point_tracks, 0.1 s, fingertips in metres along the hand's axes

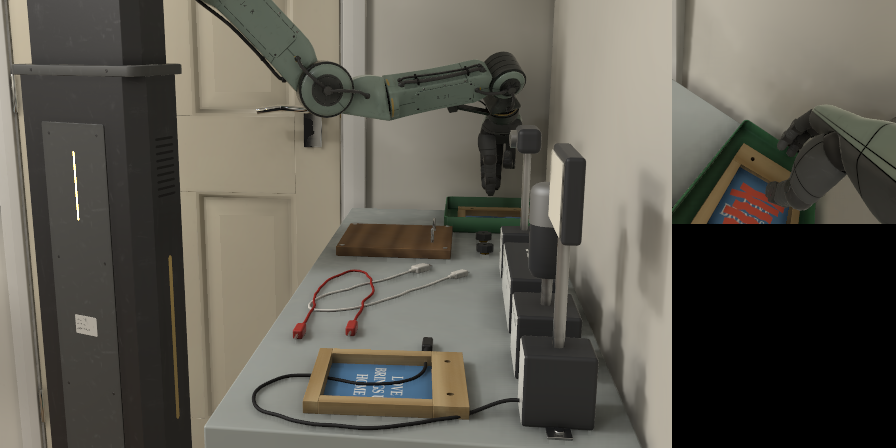R 325 -84 1755, 1 98 22, 20 -21 96, 52, tips 20 20 149, 31 92 150, 8 92 150, -14 49 78. Base. Camera 373, -1 -98 -22
0: (491.4, 125.6, 1.729)
1: (489.5, 185.9, 1.720)
2: (490.1, 180.1, 1.789)
3 thumb: (0.020, 0.020, 0.149)
4 index: (0.031, 0.092, 0.150)
5 middle: (0.008, 0.092, 0.150)
6 ring: (-0.014, 0.049, 0.078)
base: (0.000, 0.000, 0.000)

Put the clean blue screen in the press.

0: (482.1, 124.0, 1.706)
1: (477.6, 184.9, 1.699)
2: (482.4, 179.2, 1.765)
3 thumb: (0.020, 0.021, 0.149)
6 ring: (-0.014, 0.049, 0.079)
